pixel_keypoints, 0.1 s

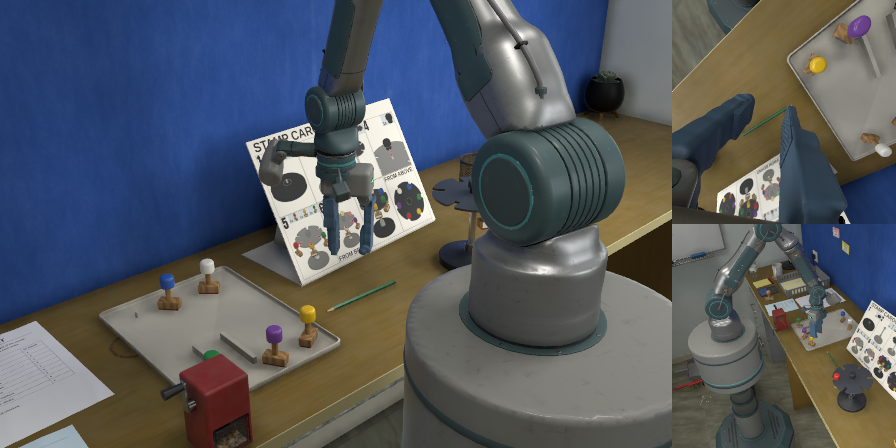R 4 37 1308, 2 90 43, -98 -7 19, 37. Base. Camera 755, -1 -90 -43

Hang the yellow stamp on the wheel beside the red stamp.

R477459478496556482461556475 B500500500
